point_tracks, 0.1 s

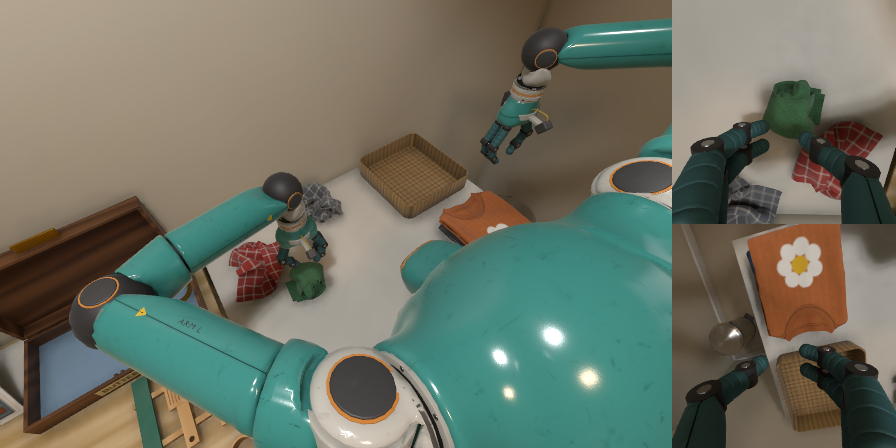R 397 -172 758, 9 61 79, -92 35 -17, 33, tips 0 -26 145, 12 24 147, -12 25 146. L -74 82 757, 9 59 80, -88 43 -22, 31, tips 0 25 146, 12 -24 147, -12 -23 147. Base. Camera 1545, -8 -61 -79
0: (519.4, 106.1, 0.663)
1: (510.0, 147.8, 0.762)
2: (491.4, 154.7, 0.753)
3: (0.000, -0.026, 0.145)
4: (0.012, 0.024, 0.147)
5: (-0.012, 0.025, 0.146)
10: (294.3, 228.0, 0.661)
11: (294.5, 262.0, 0.751)
12: (313.7, 252.3, 0.762)
13: (0.000, 0.025, 0.146)
14: (0.012, -0.024, 0.147)
15: (-0.012, -0.023, 0.147)
base: (0.000, 0.000, 0.000)

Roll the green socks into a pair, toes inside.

0: (519.8, 105.9, 0.663)
1: (510.2, 147.7, 0.762)
2: (491.5, 154.5, 0.753)
4: (0.012, 0.025, 0.146)
5: (-0.012, 0.026, 0.146)
10: (318.2, 218.8, 0.680)
11: (304.5, 255.7, 0.757)
12: (324.1, 250.1, 0.776)
13: (0.000, 0.025, 0.145)
15: (-0.012, -0.024, 0.147)
